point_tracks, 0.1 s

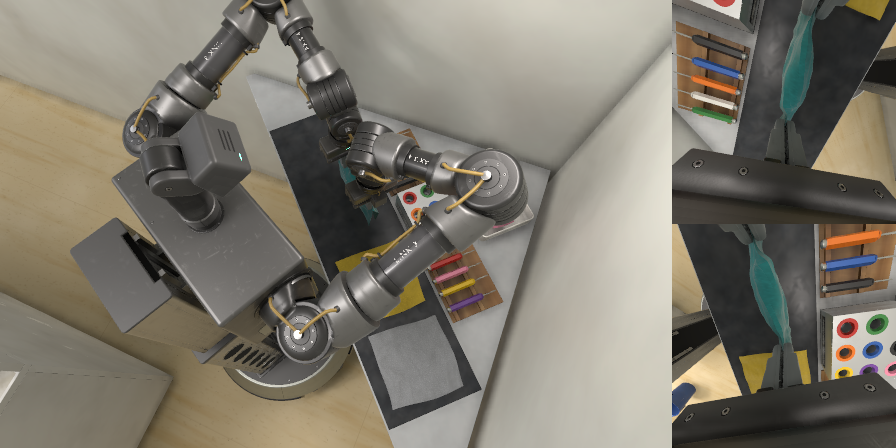R 85 -51 1099, 5 35 94, 89 -44 11, 2. L 25 -159 1144, 6 35 93, -89 44 -11, 2. Base. Camera 1969, -6 -35 -93
0: (370.6, 180.8, 0.987)
1: (365.7, 204.2, 1.098)
2: (373.6, 200.2, 1.100)
10: (343.1, 135.8, 1.032)
11: (341.1, 162.7, 1.143)
12: (348.7, 159.0, 1.145)
base: (0.000, 0.000, 0.000)

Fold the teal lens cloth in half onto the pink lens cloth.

0: (378.5, 169.9, 0.972)
1: (372.4, 195.4, 1.083)
2: (381.0, 190.2, 1.086)
10: (345.5, 126.8, 1.015)
11: (343.0, 155.6, 1.126)
12: (351.3, 150.7, 1.129)
